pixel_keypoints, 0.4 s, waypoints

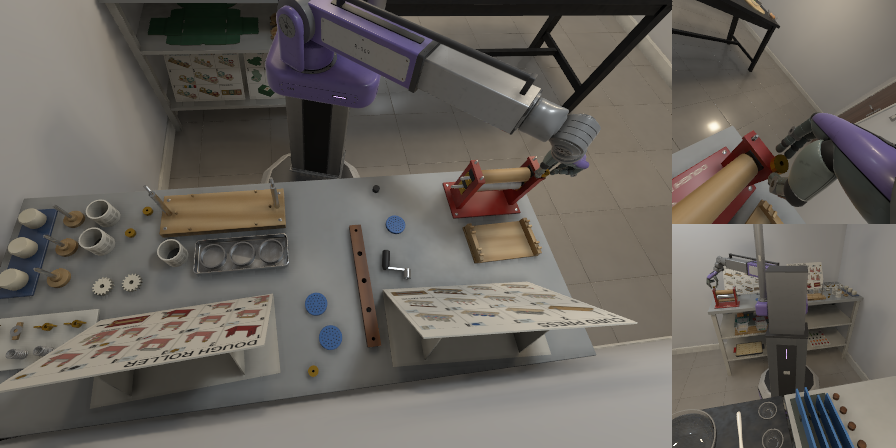R 569 -143 854, -6 44 89, 91 -34 23, 30, tips 15 25 122, 24 70 123, 6 70 123, -9 31 78, -18 33 69. Base. Camera 1705, 7 -43 -90

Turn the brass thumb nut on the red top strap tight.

R740376499699425499715415502t500499500i500500500m500500500r500500499l501500502 B500500500
